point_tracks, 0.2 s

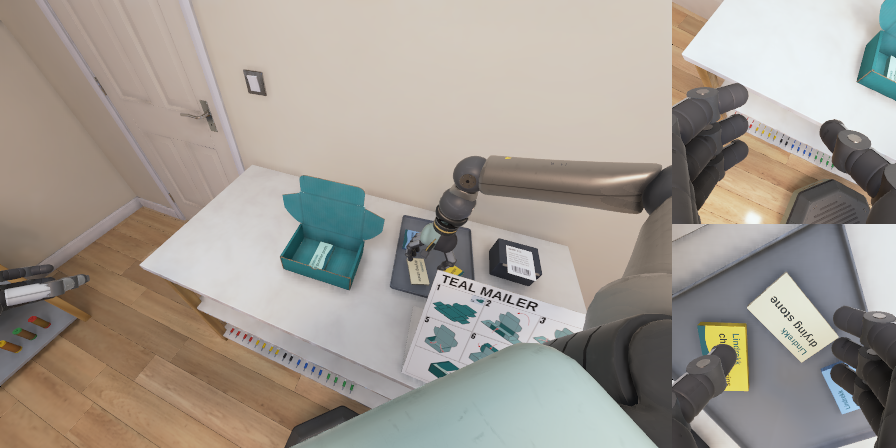R 275 108 746, -2 67 74, -78 -47 40, 67, tips 0 -43 145, 23 42 147, 0 42 147, -23 42 147. L -479 100 428, 13 -6 99, 99 -8 -14, 50, tips 0 35 145, 23 -33 147, 0 -33 147, -23 -33 147. Base. Head -20 47. Camera 1528, 0 -68 -73
0: (439.7, 233.4, 0.657)
1: (440.0, 266.8, 0.729)
2: (413.0, 251.3, 0.764)
3: (0.000, -0.043, 0.145)
4: (0.023, 0.042, 0.147)
5: (0.000, 0.042, 0.147)
6: (-0.023, 0.042, 0.147)
10: (-61.6, 309.2, 0.309)
11: (74.8, 279.9, 0.423)
12: (40.8, 282.0, 0.432)
13: (0.000, 0.035, 0.145)
14: (0.023, -0.033, 0.147)
15: (0.000, -0.033, 0.147)
16: (-0.023, -0.033, 0.147)
base: (0.000, 0.000, 0.000)
head: (-0.349, 0.820)

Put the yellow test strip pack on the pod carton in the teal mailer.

0: (459.1, 235.4, 0.661)
1: (457.4, 269.2, 0.731)
2: (430.2, 252.2, 0.770)
3: (0.000, -0.044, 0.145)
10: (-61.5, 309.2, 0.309)
11: (74.8, 279.9, 0.423)
12: (40.9, 282.0, 0.433)
13: (0.000, 0.034, 0.145)
